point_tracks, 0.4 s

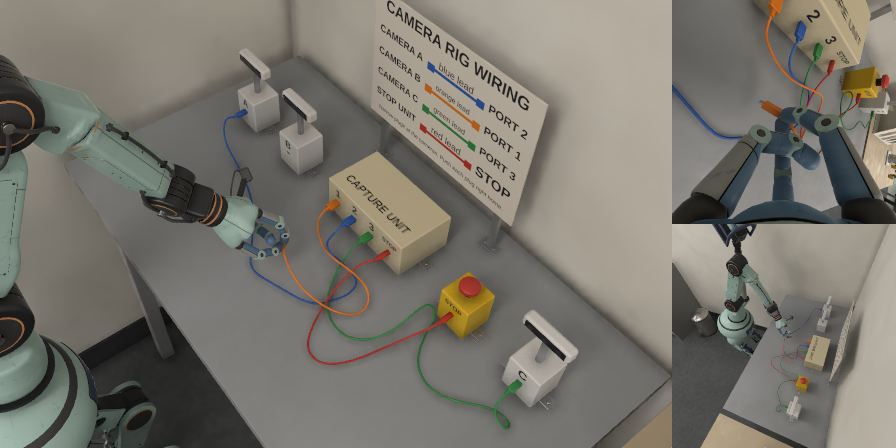R -105 33 1354, 69 36 63, 49 41 -77, 11, tips 0 28 101, 6 1 144, -6 1 144. Base. Camera 2010, 0 -63 -77
0: (229.7, 217.4, 1.279)
1: (276.0, 237.1, 1.366)
2: (283.0, 244.1, 1.342)
3: (0.000, 0.028, 0.101)
4: (0.006, 0.001, 0.144)
5: (-0.006, 0.001, 0.144)
base: (0.000, 0.000, 0.000)

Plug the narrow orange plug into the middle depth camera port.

0: (203.4, 180.7, 1.382)
1: (260.6, 198.2, 1.432)
2: (260.9, 204.9, 1.409)
4: (-0.003, 0.000, 0.139)
5: (0.003, 0.000, 0.139)
